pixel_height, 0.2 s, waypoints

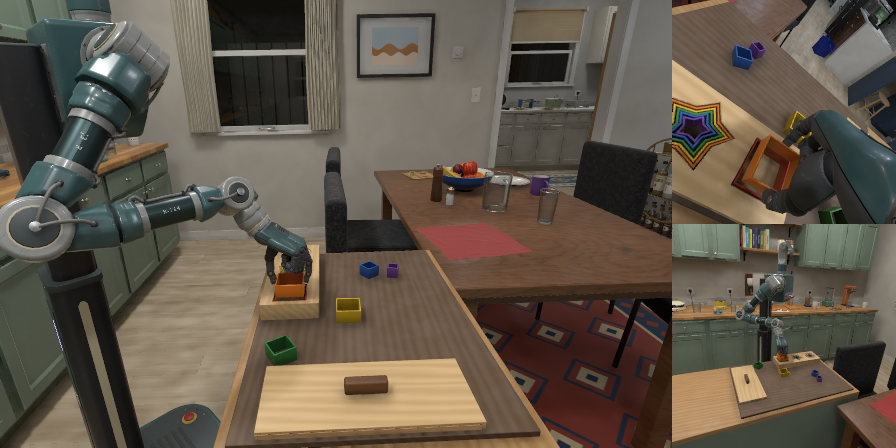R -109 402 771, 0 100 -1, 100 0 4, 38, tips 15 10 124, 15 81 125, 7 45 63, -10 43 56, -22 41 51. Base. Camera 492, -1 34 94, 100 2 0

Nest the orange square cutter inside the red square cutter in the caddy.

R290279084500500500485t500513499i500488499m500500500r500500500l501499500 B500500500
